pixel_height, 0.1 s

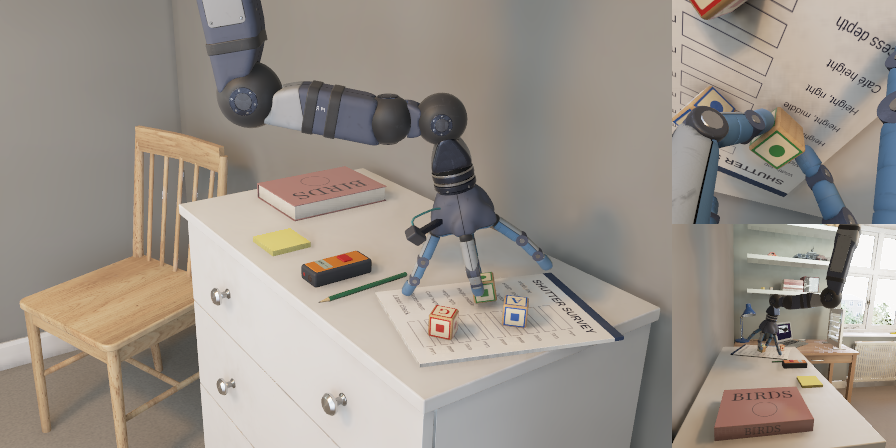R 209 513 1045, 25 97 -3, 11 0 99, 30, tips 0 -22 147, 103 0 138, 0 24 147, -102 0 138. Base. Camera 556, 0 38 93, 100 0 0

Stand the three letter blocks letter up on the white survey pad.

R470280041500500501485t500503499i505500496m500494498r500500500 B500500500
